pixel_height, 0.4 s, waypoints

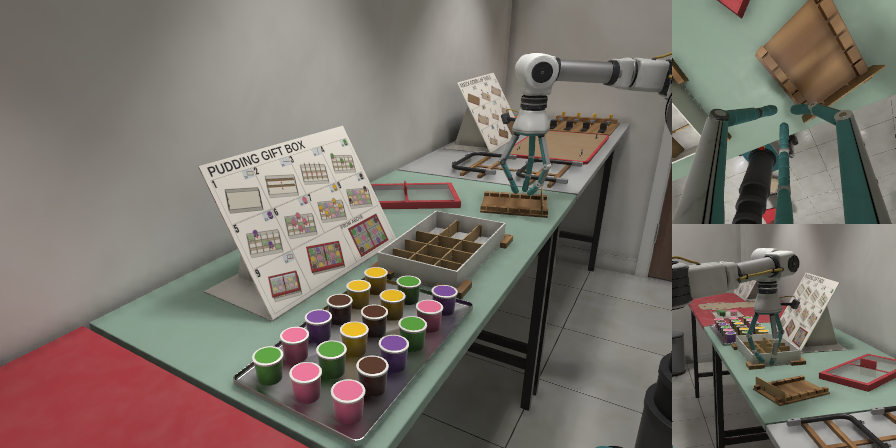R 464 403 1216, -1 100 0, 100 1 0, 24, tips 0 -19 199, 16 9 199, -16 9 199. Base. Camera 482, -1 37 93, 100 4 0

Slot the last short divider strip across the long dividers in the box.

R543183069500538499499t500500500i500500500m500500500
